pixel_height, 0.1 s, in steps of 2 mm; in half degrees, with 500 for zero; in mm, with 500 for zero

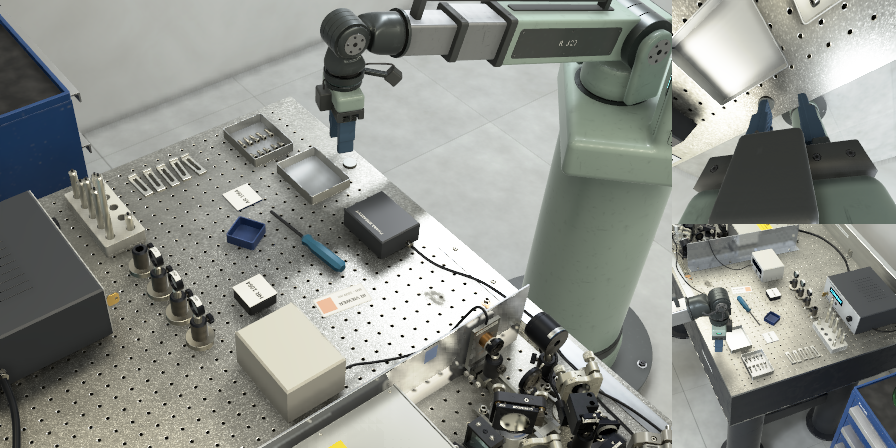R 34 1045 1318, 0 100 0, -29 0 96, 37. Camera 1985, 2 69 72, 100 -2 0

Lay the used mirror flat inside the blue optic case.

R340137470500500500500
